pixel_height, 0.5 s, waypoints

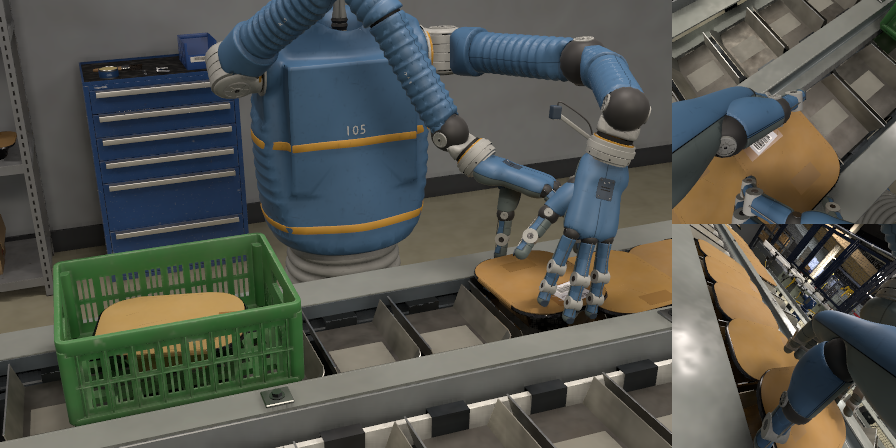R 423 752 1623, 19 95 -26, 87 -29 -39, 154, tips 30 -18 196, 37 162 200, 7 163 200, -22 164 194. L 404 704 1520, -33 77 55, 5 -56 82, 62, tips 113 -139 138, 56 -213 171, 9 -242 166, -38 -227 160. Camera 876, -1 39 92, 100 3 0

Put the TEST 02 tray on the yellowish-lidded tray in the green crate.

R543243130499496500484t484522503i500500500m500499500r500500500 L542243172503500501485t500500500i501495494m504513514r502508508
